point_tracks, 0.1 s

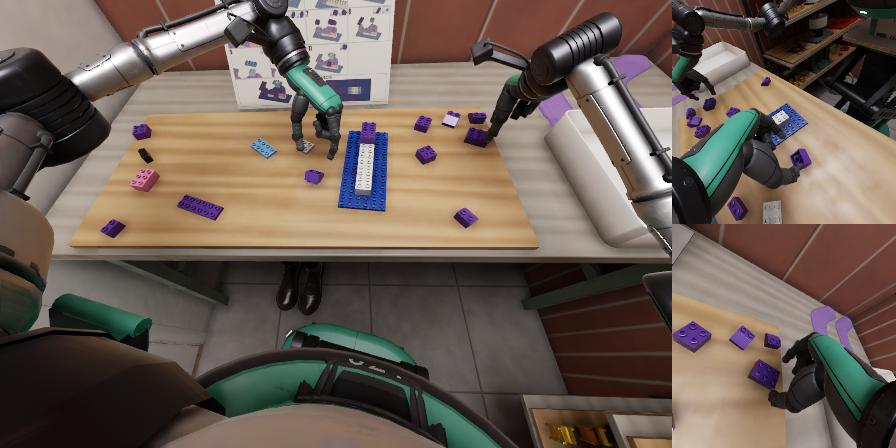R 341 -213 515, 5 48 88, 46 -79 41, 32, tips 15 14 124, 15 79 125, 6 43 74, -10 40 66, -21 39 60. L -40 -149 468, -11 76 64, -92 -32 22, 32, tips 15 -14 124, 15 -79 126, 7 -44 74, -10 -41 65, -21 -39 59. Base. Camera 421, -4 -49 -87
0: (528.4, 67.1, 0.410)
1: (489.2, 132.9, 0.504)
2: (493.7, 118.0, 0.526)
3: (0.015, 0.014, 0.124)
4: (0.015, 0.079, 0.125)
5: (0.006, 0.043, 0.074)
6: (-0.010, 0.040, 0.066)
7: (-0.021, 0.039, 0.060)
10: (318.9, 77.9, 0.391)
11: (302.8, 144.5, 0.473)
12: (326.7, 151.2, 0.462)
13: (0.015, -0.014, 0.124)
14: (0.015, -0.079, 0.126)
15: (0.007, -0.044, 0.074)
16: (-0.010, -0.041, 0.065)
17: (-0.021, -0.039, 0.059)
base: (0.000, 0.000, 0.000)

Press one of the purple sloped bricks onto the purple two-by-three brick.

0: (528.4, 67.1, 0.410)
1: (489.2, 132.9, 0.504)
2: (493.7, 118.1, 0.525)
3: (0.015, 0.015, 0.124)
5: (0.006, 0.044, 0.074)
6: (-0.010, 0.040, 0.065)
10: (312.0, 83.1, 0.374)
11: (301.7, 146.6, 0.471)
12: (326.0, 153.4, 0.460)
17: (-0.022, -0.039, 0.059)
